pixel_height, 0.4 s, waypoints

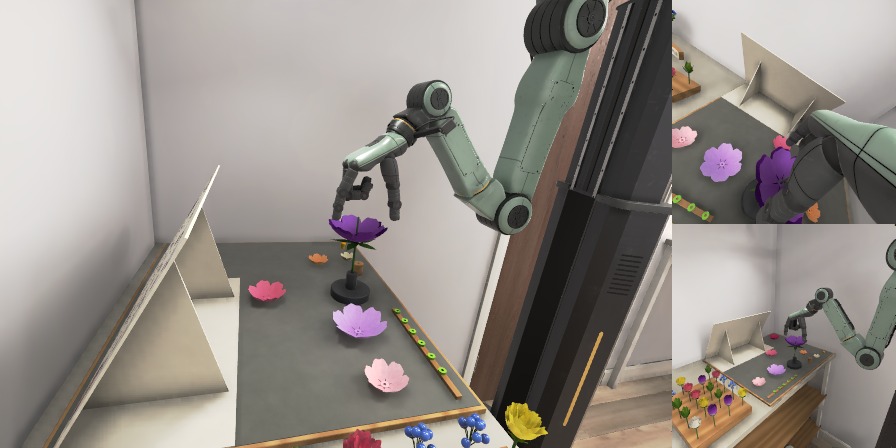R 77 176 638, 3 100 -9, -97 0 -26, 73, tips 20 -7 149, 19 117 150, 8 53 89, -13 48 80. Base. Camera 391, 3 31 95, 100 -9 0

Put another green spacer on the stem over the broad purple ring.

R387242180503499501477t500517500i500484499m500500500r500500500
